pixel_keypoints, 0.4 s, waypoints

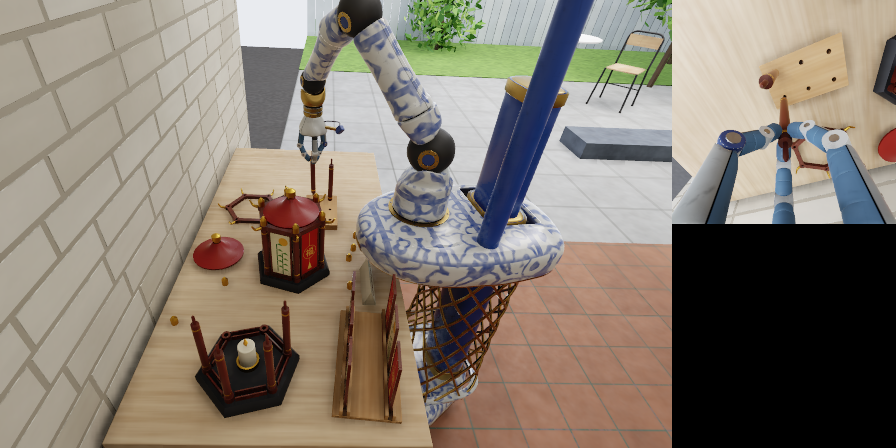R -76 -218 1259, -3 80 60, -76 37 -53, 10, tips 0 -11 146, 12 6 146, -13 7 146. Base. Camera 765, 4 -80 -60

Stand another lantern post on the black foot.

R446359395451414400445417403t500513494i484491490m516491490 B500500500
